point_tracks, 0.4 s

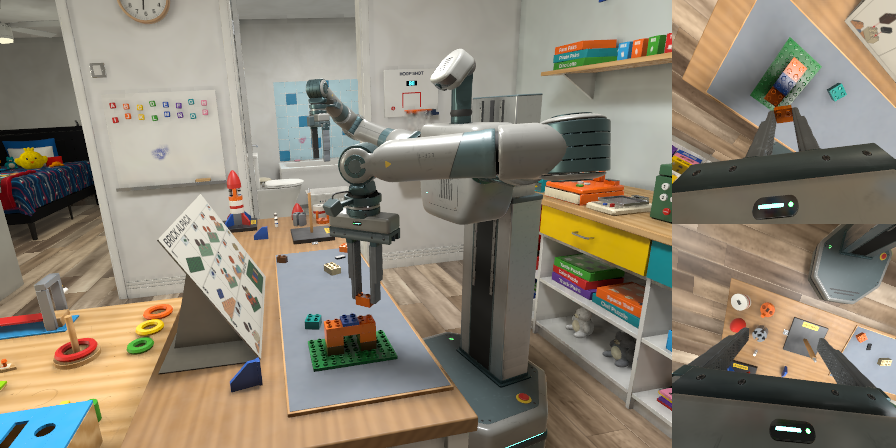R -59 -268 1612, 5 96 27, 34 24 -91, 128. L 60 139 801, 5 96 27, -83 -11 54, 30. Base. Camera 1224, -5 -96 -27
0: (318.4, 125.0, 1.579)
1: (314.8, 154.4, 1.679)
2: (326.3, 157.5, 1.544)
10: (363.2, 235.3, 0.769)
11: (354.3, 290.4, 0.814)
12: (376.5, 295.5, 0.787)
base: (0.000, 0.000, 0.000)

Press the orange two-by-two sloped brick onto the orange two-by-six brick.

0: (318.4, 125.1, 1.579)
1: (314.9, 154.4, 1.679)
2: (326.4, 157.5, 1.544)
10: (362.9, 238.3, 0.742)
11: (360.6, 293.8, 0.792)
12: (369.5, 302.2, 0.755)
